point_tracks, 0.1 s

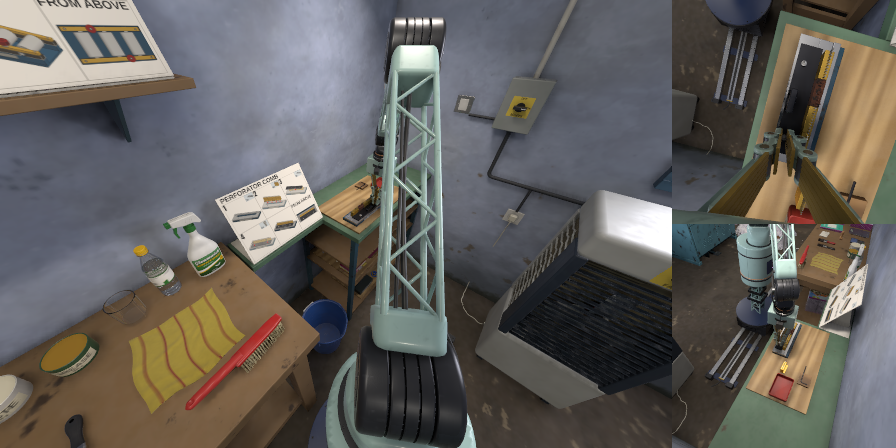R 216 -129 1198, 0 76 65, -83 -37 42, 8. Base. Camera 1600, 0 -76 -65
0: (378.3, 179.0, 1.119)
1: (377.8, 199.8, 1.192)
2: (373.0, 198.1, 1.203)
base: (0.000, 0.000, 0.000)

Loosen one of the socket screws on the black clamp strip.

0: (378.3, 179.1, 1.118)
1: (377.3, 199.3, 1.195)
2: (373.6, 198.8, 1.199)
